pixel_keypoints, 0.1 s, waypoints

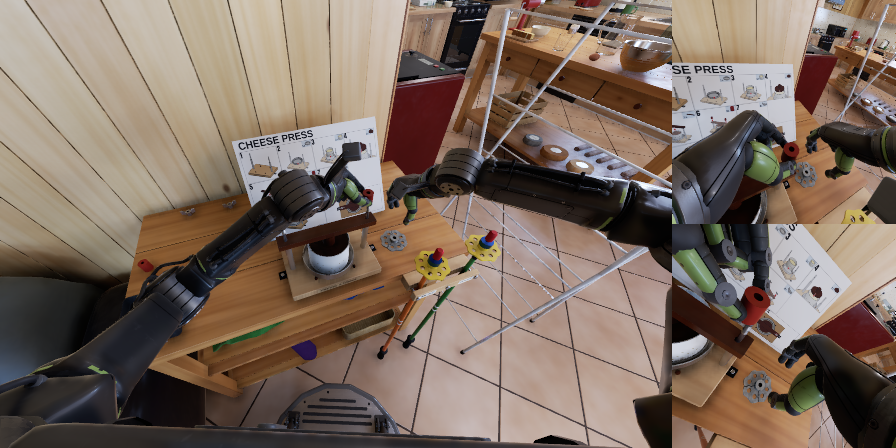R 167 -31 625, 2 65 76, -34 -71 62, 47, tips 15 16 124, 24 78 125, 7 78 126, -10 40 66, -21 39 60. L 66 -63 553, 70 34 63, 21 74 -64, 10, tips 15 -29 124, 16 -62 125, 6 -45 63, -10 -43 55, -22 -42 51. Base. Head 2 49. Camera 603, 0 -66 -75

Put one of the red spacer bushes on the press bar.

R572425499570496496556466503t500499500i500500500m500500500r500500500l500500500 L493424519530463523528455511t501487496i502512496m500501501r500500500l500500500 B500500500 E499500
